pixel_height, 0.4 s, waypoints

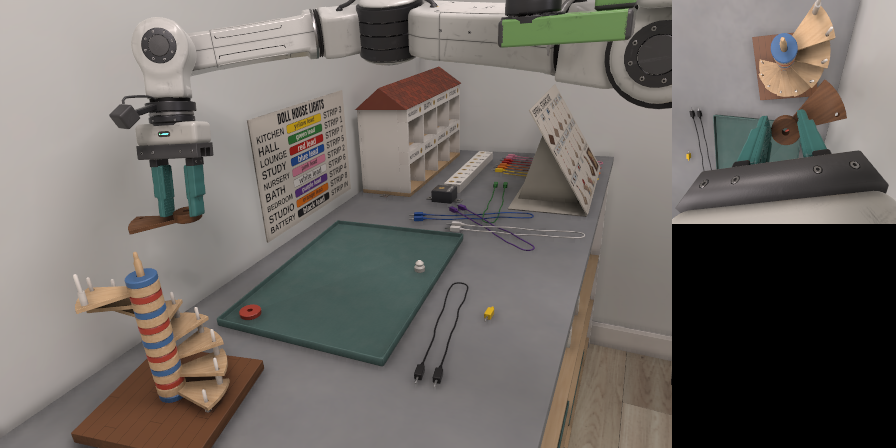R -252 232 685, -4 98 -21, -98 0 21, 38. Base. Camera 509, -4 38 92, 100 10 0

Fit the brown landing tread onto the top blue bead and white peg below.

R141221290500444500492 B500500500
